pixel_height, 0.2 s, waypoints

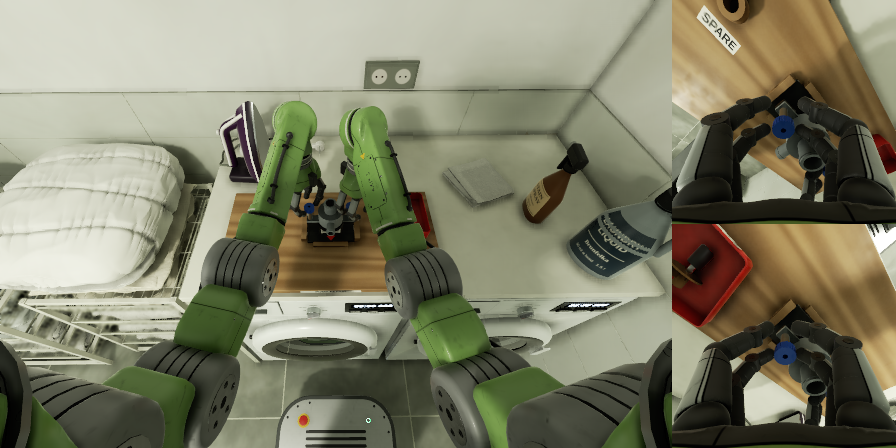R 54 609 481, 0 100 0, -66 0 -75, 18, tips 18 -18 146, 18 16 145, -18 21 146, -18 -20 146. L -83 608 500, 0 100 0, 67 0 74, 29, tips 18 23 146, 18 -22 146, -18 -24 147, -18 22 147. Base. Head 0 54. Camera 738, 0 82 58, 100 0 0

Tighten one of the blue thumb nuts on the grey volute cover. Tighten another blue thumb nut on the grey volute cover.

R357206129500443500511t500496501i500507502m500502501r500496501 L302205129500442500501t500500500i500499500m500501500r500500500 B500500500
